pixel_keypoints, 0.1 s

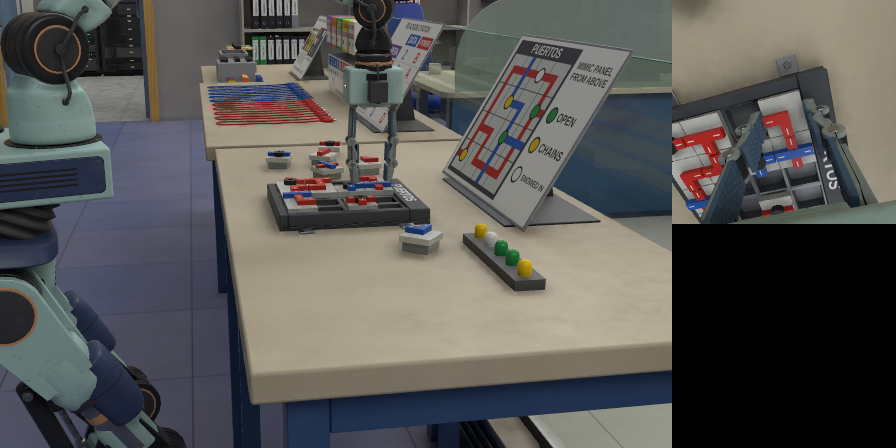R 63 -92 1493, 0 96 28, 99 -4 16, 46. Base. Camera 1217, 0 -96 -27

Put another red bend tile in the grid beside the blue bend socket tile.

R535322501513423500555422501
